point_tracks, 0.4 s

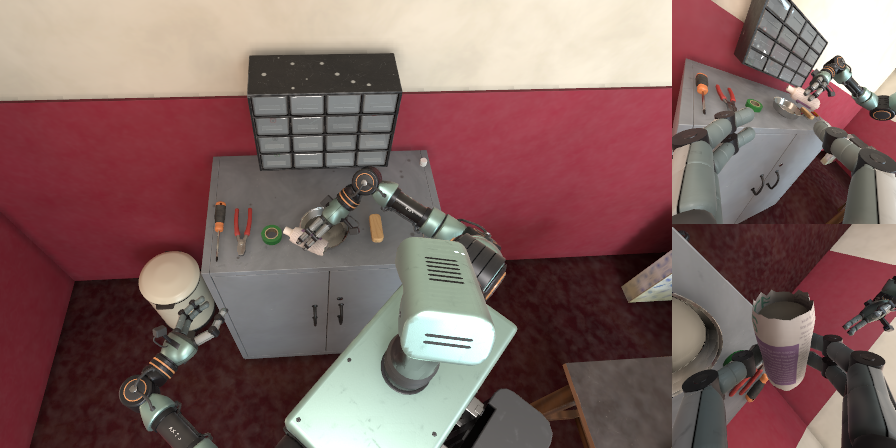R -78 43 1209, -67 66 33, -24 23 -94, 39, tips 0 -28 145, 12 28 146, -12 29 146. L -304 207 1077, 52 -69 50, 79 17 -59, 62, tips 0 40 145, 12 -39 146, -12 -39 146. Camera 1167, 3 -54 -84
0: (336.2, 209.5, 1.169)
1: (309.8, 236.1, 1.237)
2: (303.3, 241.8, 1.181)
3: (0.000, -0.028, 0.145)
4: (0.012, 0.028, 0.146)
5: (-0.012, 0.029, 0.146)
10: (176.1, 349.1, 1.018)
11: (221.2, 312.8, 1.053)
12: (200.4, 303.3, 1.101)
13: (0.000, 0.040, 0.145)
14: (0.012, -0.039, 0.146)
15: (-0.012, -0.039, 0.146)

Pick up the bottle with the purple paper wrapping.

0: (307.8, 231.6, 1.173)
1: (268.7, 253.8, 1.185)
2: (270.5, 259.3, 1.143)
3: (0.000, 0.003, 0.132)
4: (0.012, 0.002, 0.137)
5: (-0.012, 0.002, 0.138)
10: (179.3, 345.2, 1.022)
11: (224.1, 309.2, 1.058)
12: (203.2, 299.9, 1.106)
